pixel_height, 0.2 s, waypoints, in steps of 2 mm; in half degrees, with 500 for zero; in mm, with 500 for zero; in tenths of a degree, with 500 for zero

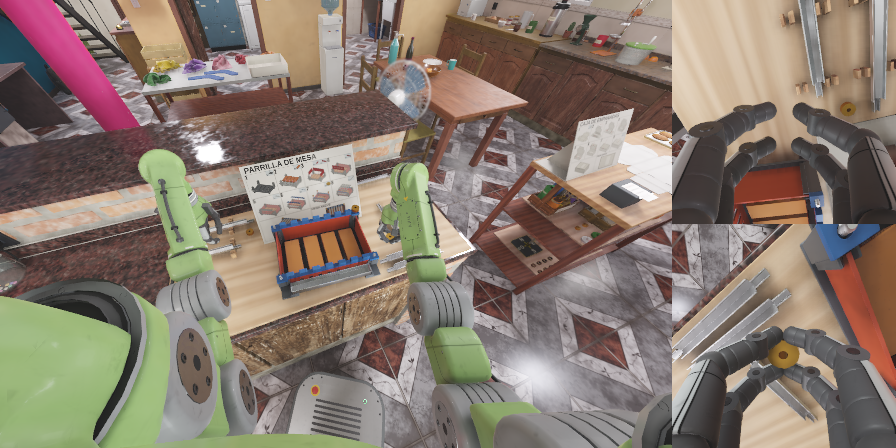R 186 623 447, 0 100 1, -96 0 27, 0, tips 19 -8 146, 18 7 145, -18 6 145, -18 -7 146. L -385 563 406, 0 100 0, -7 0 100, 13, tips 19 15 146, 18 -15 146, -18 -15 147, -18 15 146. Base. Camera 1675, 0 78 63, 100 0 0

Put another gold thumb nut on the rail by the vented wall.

R383238546499440499500t500505498i500492496m500493496r500508496 L210235556501500500499t500500500i500501500m500501500r500500500 B500501500
